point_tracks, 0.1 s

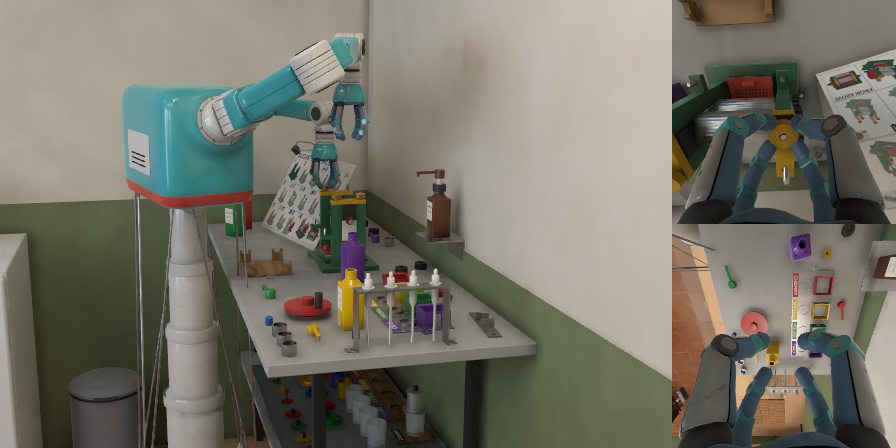R 31 -223 2157, 0 98 20, 84 11 -53, 41, tips 0 -27 124, 27 0 123, 0 27 123, -27 0 123. L -34 -120 2609, 0 98 21, -82 -12 55, 25, tips 0 18 123, 19 0 123, 0 -20 123, -19 0 122. Base. Camera 646, 0 -98 -21
0: (348.0, 84.9, 2.133)
1: (337.4, 132.9, 2.173)
2: (358.0, 134.3, 2.141)
3: (0.000, -0.027, 0.124)
4: (0.027, 0.000, 0.123)
5: (0.000, 0.027, 0.123)
6: (-0.027, 0.000, 0.123)
10: (323.7, 143.6, 2.584)
11: (317.7, 182.5, 2.622)
12: (329.8, 184.0, 2.597)
13: (0.000, 0.018, 0.123)
14: (0.019, 0.000, 0.123)
15: (0.000, -0.020, 0.123)
16: (-0.019, 0.000, 0.122)
base: (0.000, 0.000, 0.000)

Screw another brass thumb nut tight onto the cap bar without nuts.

0: (348.1, 84.9, 2.133)
1: (337.5, 132.9, 2.173)
2: (358.2, 134.3, 2.141)
3: (0.000, -0.028, 0.124)
4: (0.026, 0.000, 0.124)
10: (323.7, 144.3, 2.585)
11: (317.0, 183.2, 2.624)
12: (330.4, 184.7, 2.598)
13: (0.000, 0.021, 0.123)
14: (0.022, 0.000, 0.123)
15: (0.000, -0.023, 0.123)
16: (-0.022, 0.000, 0.122)
